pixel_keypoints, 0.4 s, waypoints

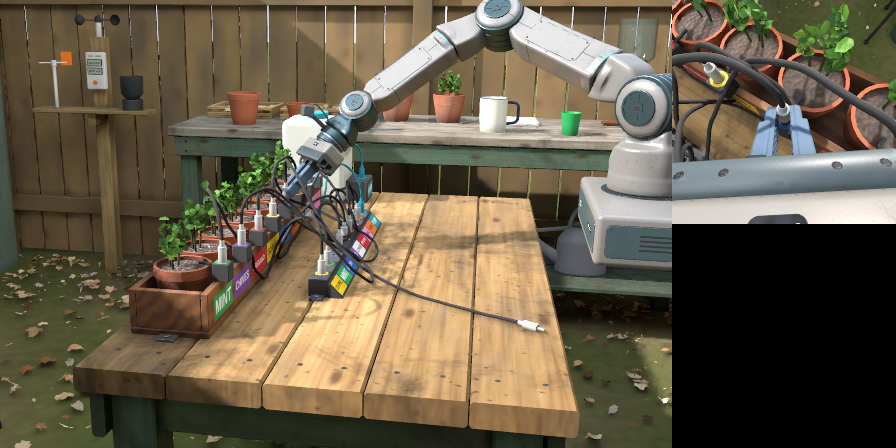R -96 -73 1680, -65 75 -13, -44 -23 87, 12. Base. Camera 487, 1 -97 -25

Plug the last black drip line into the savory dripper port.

R489400503456466507452463501 B500500500
